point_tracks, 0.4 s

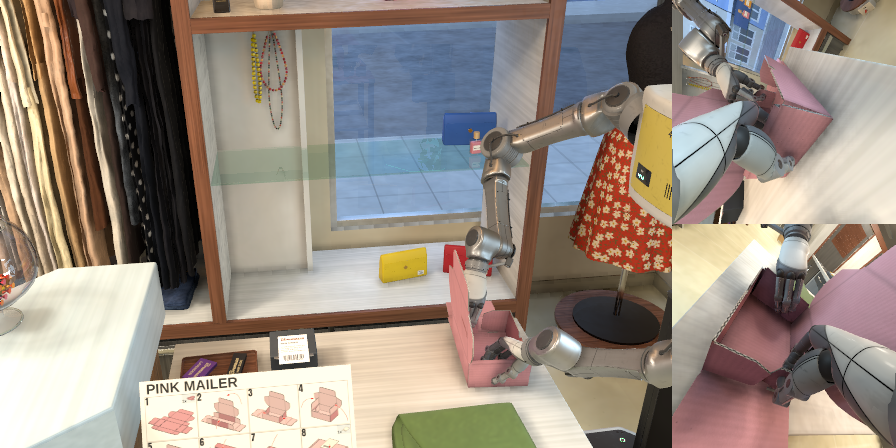R 373 278 1832, -11 89 44, -24 40 -88, 0, tips 18 41 122, 20 54 122, 7 49 67, -11 47 60. L 395 379 1644, -51 75 42, 3 50 -86, 19, tips 17 -40 133, 24 -76 135, 6 -74 135, -12 -72 131. Base. Camera 1118, -3 -89 -45
0: (478.4, 286.3, 1.779)
1: (469.7, 321.1, 1.840)
2: (469.2, 325.0, 1.823)
3: (0.018, 0.041, 0.122)
4: (0.020, 0.054, 0.122)
5: (0.007, 0.049, 0.067)
6: (-0.011, 0.047, 0.060)
10: (523.7, 342.6, 1.594)
11: (495.4, 380.8, 1.627)
12: (491.6, 369.8, 1.661)
13: (0.017, -0.040, 0.133)
14: (0.024, -0.076, 0.135)
15: (0.006, -0.074, 0.135)
16: (-0.012, -0.072, 0.131)
base: (0.000, 0.000, 0.000)

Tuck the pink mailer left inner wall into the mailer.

0: (478.5, 286.6, 1.779)
1: (469.7, 321.4, 1.841)
2: (469.2, 325.2, 1.823)
3: (0.021, 0.068, 0.107)
4: (0.025, 0.030, 0.103)
5: (0.007, 0.049, 0.068)
6: (-0.011, 0.046, 0.061)
10: (523.4, 342.6, 1.595)
11: (494.3, 378.1, 1.636)
12: (492.3, 372.5, 1.654)
13: (0.021, -0.075, 0.115)
14: (0.022, -0.053, 0.128)
15: (0.006, -0.061, 0.130)
16: (-0.012, -0.065, 0.129)
